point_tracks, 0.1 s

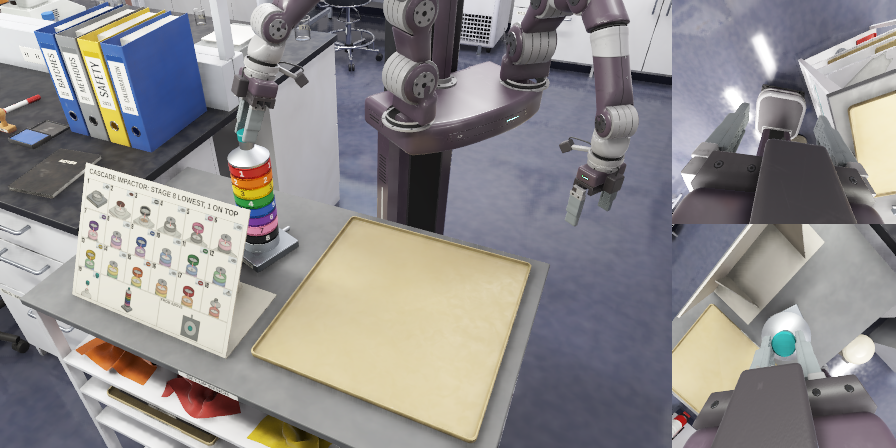R -187 -191 1152, -29 85 45, -48 -53 70, 32. L 568 -29 1240, 4 78 62, -87 33 -36, 94. Base. Camera 877, -4 -78 -62
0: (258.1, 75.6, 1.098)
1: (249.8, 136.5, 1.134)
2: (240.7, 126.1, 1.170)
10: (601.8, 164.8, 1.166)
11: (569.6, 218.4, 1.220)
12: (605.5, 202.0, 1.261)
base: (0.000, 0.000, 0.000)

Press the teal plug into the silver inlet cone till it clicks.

0: (258.6, 76.8, 1.101)
1: (249.6, 136.6, 1.139)
2: (242.0, 127.9, 1.170)
10: (601.9, 164.8, 1.166)
11: (569.6, 218.4, 1.220)
12: (605.5, 202.1, 1.261)
